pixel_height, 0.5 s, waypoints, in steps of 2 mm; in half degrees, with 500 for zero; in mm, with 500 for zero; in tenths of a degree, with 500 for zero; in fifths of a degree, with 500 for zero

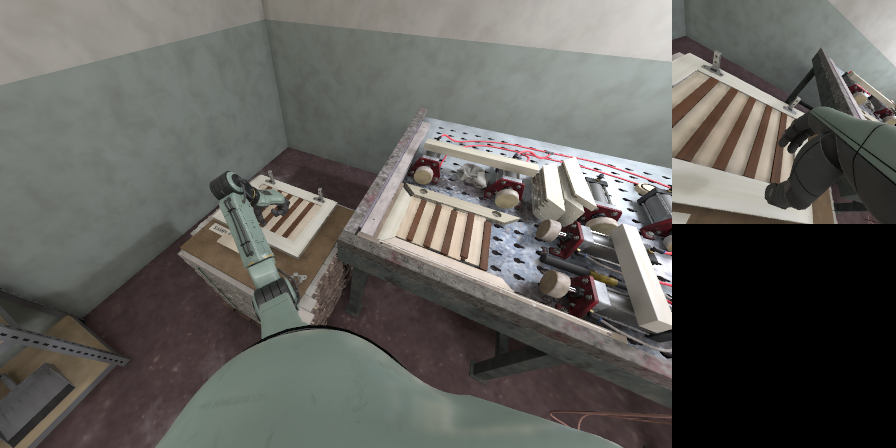R -246 649 581, -5 100 -2, 67 5 74, 64, tips 19 15 149, 31 98 150, 8 98 150, -13 48 80. Base. Head -15 50. Camera 1479, 0 77 64, 100 0 0

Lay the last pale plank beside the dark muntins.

R237239391503471495501t500500500i500500500m500500500r500500500 B500500500
